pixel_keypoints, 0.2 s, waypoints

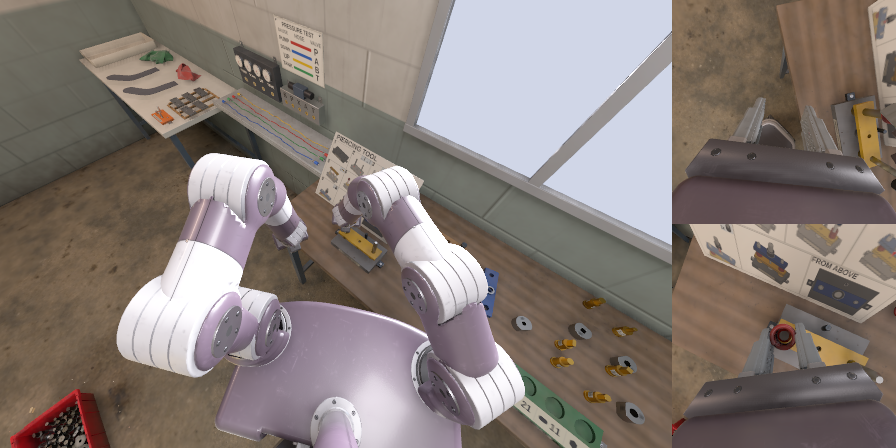R 43 -10 906, 7 8 99, 99 12 -8, 32. L -151 55 799, -18 18 97, 91 -35 23, 52. Base. Camera 893, 0 -55 -84

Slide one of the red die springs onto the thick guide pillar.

R510497531505500526515503528 L454516500464517500444529500 B500500500
